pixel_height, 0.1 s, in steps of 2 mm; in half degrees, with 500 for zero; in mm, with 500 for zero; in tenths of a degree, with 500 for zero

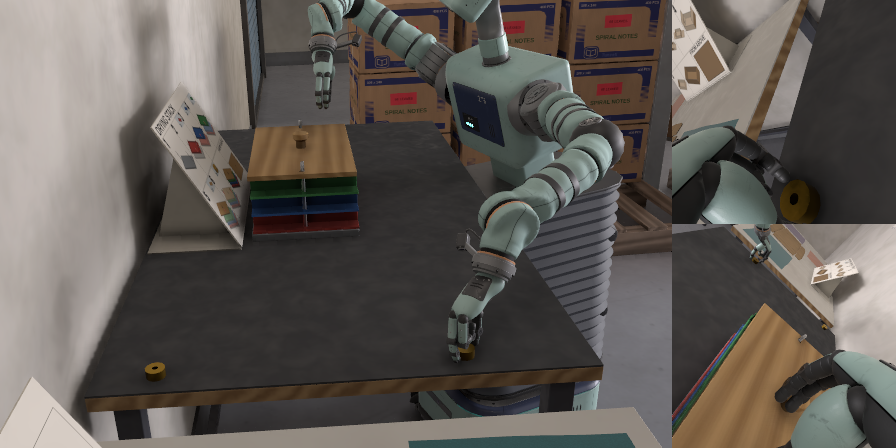R -36 398 1668, 0 100 -1, -15 -1 -99, 45, tips 13 11 105, 17 68 105, 3 68 105. L 177 608 937, 0 100 -1, 62 0 78, 27, tips 13 -12 104, 13 -67 105, 5 -37 62. Base. Camera 1444, -1 39 92, 100 3 0

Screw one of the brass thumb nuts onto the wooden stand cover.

R325100523500500500501t500499500i500500500m500500500 L465346418500500500495t500497500i500503500m500500499 B500500500
